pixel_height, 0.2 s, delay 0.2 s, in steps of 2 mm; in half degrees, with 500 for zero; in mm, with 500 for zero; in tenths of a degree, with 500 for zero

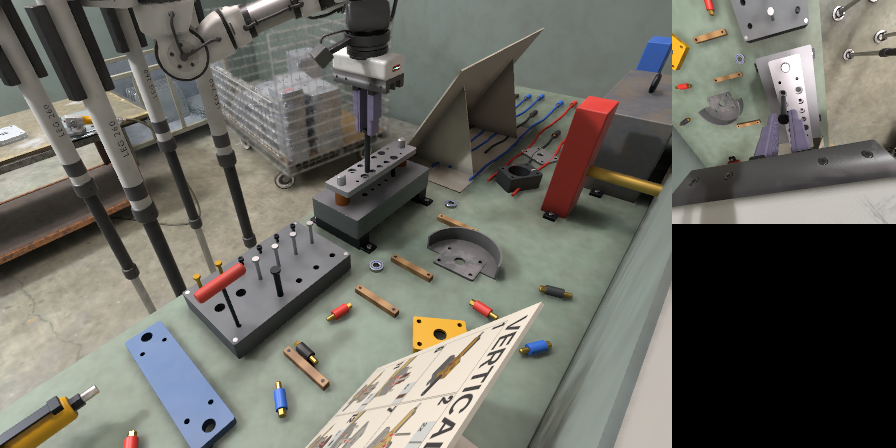R 41 277 624, 0 100 0, -73 0 69, 15. Base. Camera 1343, -3 62 78, 100 5 0

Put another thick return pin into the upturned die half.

R364128531501500500495 B500500500
